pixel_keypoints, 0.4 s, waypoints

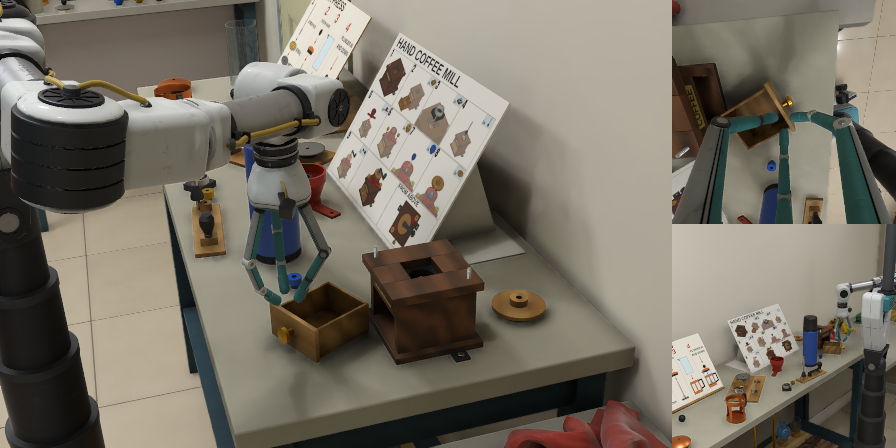R -70 96 1235, 4 89 46, -95 -11 30, 21, tips 0 -17 199, 14 8 199, -14 8 199. Base. Camera 733, -4 -89 -46

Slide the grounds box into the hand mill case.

R446507508467622507437616508t500499500i501501500m499501500 B500500500
